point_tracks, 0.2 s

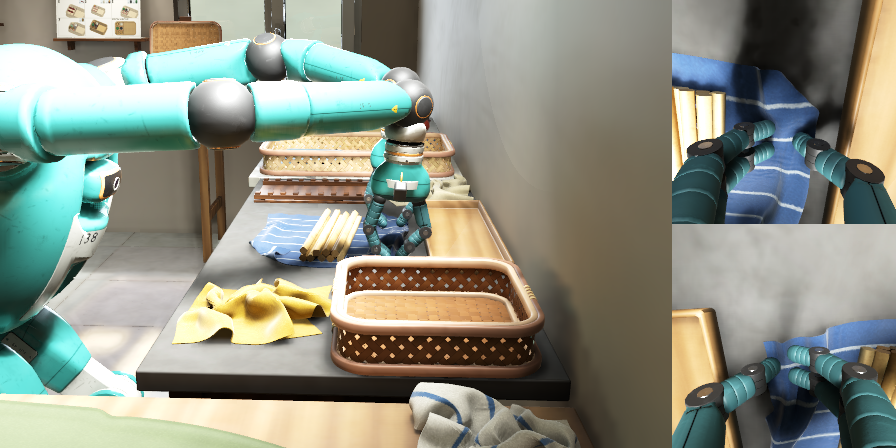R 91 45 1209, -8 96 27, -100 -9 2, 6, tips 0 -12 143, 12 11 145, -12 11 145. L 102 -9 1390, -4 96 27, 100 6 -4, 16, tips 0 17 145, 12 -16 147, -12 -16 147. Base. Camera 391, 0 -96 -27
0: (400.3, 177.3, 1.176)
1: (400.8, 252.3, 1.209)
2: (384.3, 250.8, 1.209)
3: (0.000, -0.012, 0.143)
4: (0.012, 0.011, 0.145)
5: (-0.012, 0.011, 0.145)
10: (395.5, 152.4, 1.357)
11: (401.0, 218.4, 1.389)
12: (381.3, 217.2, 1.391)
13: (0.000, 0.017, 0.145)
14: (0.012, -0.016, 0.147)
15: (-0.012, -0.016, 0.147)
base: (0.000, 0.000, 0.000)

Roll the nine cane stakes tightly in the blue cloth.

0: (399.9, 177.3, 1.176)
1: (398.3, 252.1, 1.209)
2: (385.6, 250.9, 1.209)
3: (0.000, -0.002, 0.139)
4: (0.012, 0.003, 0.142)
5: (-0.012, 0.003, 0.142)
10: (394.3, 154.7, 1.358)
11: (396.2, 220.4, 1.390)
12: (382.6, 219.5, 1.391)
13: (0.000, 0.009, 0.142)
14: (0.012, -0.010, 0.145)
15: (-0.012, -0.010, 0.145)
